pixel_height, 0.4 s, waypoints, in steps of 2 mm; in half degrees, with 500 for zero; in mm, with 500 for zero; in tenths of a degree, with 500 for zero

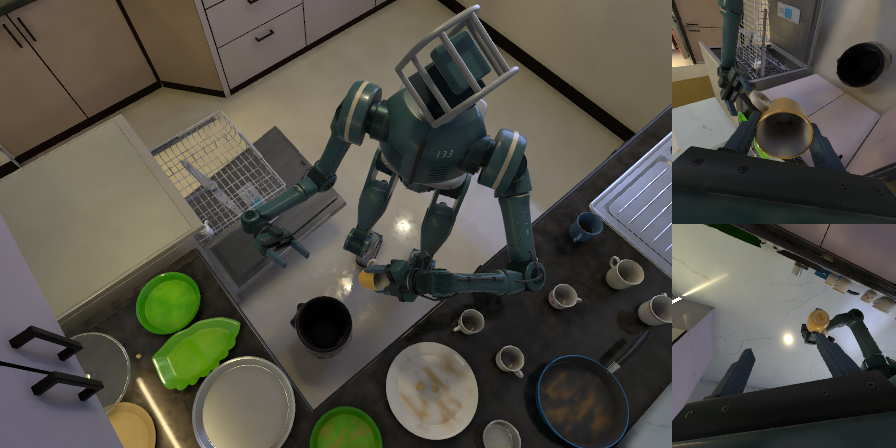R -125 1212 465, 71 -20 -68, 66 54 52, 84. L 107 1176 388, -71 66 26, 44 70 -57, 63. Base. Camera 2158, 0 90 43, 100 0 0

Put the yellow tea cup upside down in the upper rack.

R306267481479480507500 L338278489508503528490 B500500500
